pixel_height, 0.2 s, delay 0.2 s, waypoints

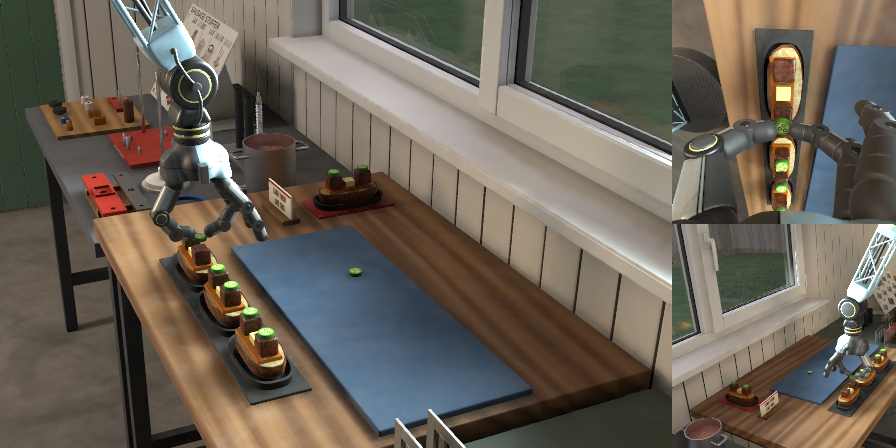R -229 703 1491, 2 100 1, 92 -2 39, 15, tips 0 -21 158, 30 99 173, 0 17 160, -30 99 174. Base. Camera 800, 0 42 91, 100 0 0

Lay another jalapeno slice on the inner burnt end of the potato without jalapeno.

R200239088500499501486t500503498i500500500m500495498r500501500 B500500500
